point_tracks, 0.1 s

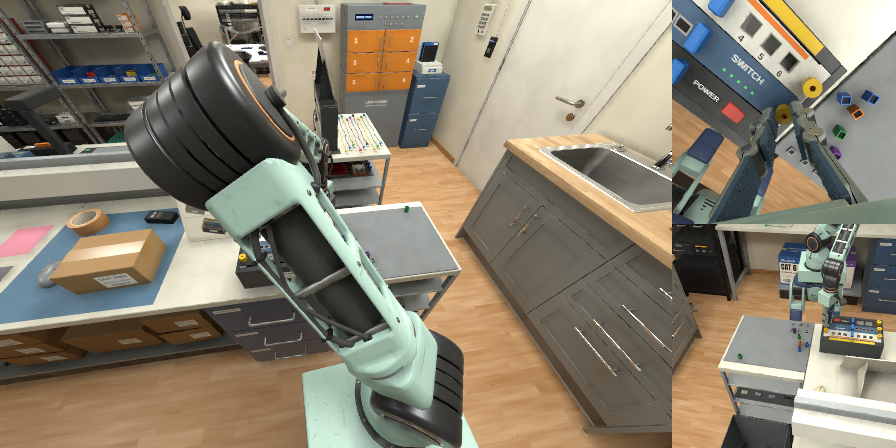R -53 32 714, 0 69 72, 40 -66 63, 19. Base. Camera 675, 0 -69 -72
0: (316.0, 204.6, 0.627)
1: (315.6, 237.2, 0.702)
2: (321.1, 228.8, 0.726)
base: (0.000, 0.000, 0.000)

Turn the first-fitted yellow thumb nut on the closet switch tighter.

0: (316.0, 204.9, 0.627)
1: (314.4, 239.2, 0.696)
2: (322.2, 227.5, 0.730)
